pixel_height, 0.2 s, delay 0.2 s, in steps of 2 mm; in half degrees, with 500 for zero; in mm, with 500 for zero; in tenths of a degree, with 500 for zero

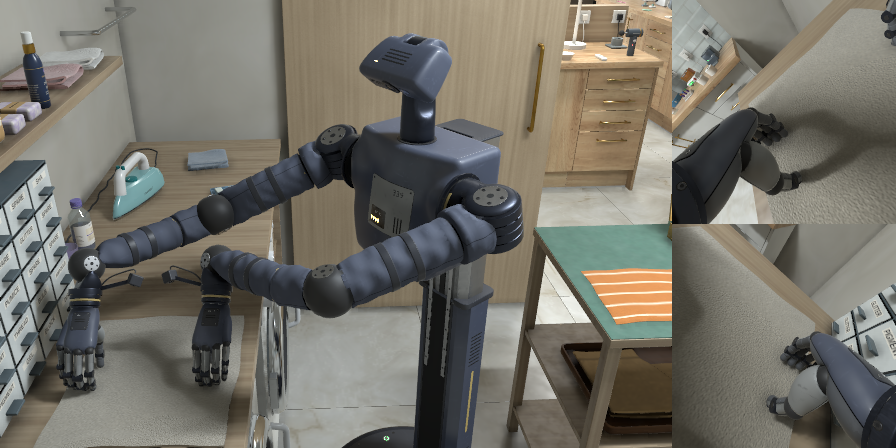R -504 862 1023, 0 100 -3, 3 -3 -100, 56, tips 15 12 124, 21 82 125, 4 82 125, -12 83 122, -28 85 109. L -273 862 1034, -1 100 -2, 5 2 100, 56, tips 15 -11 124, 21 -82 125, 4 -82 125, -12 -82 122, -27 -85 109. Base. Camera 1774, 0 45 89, 100 1 0

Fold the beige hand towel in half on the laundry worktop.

R094372456500500500501t500499501m500500500r500500500l500501500 L207368456500500499499t500500500i500500500m500500500r500500500l500501500 B500500500
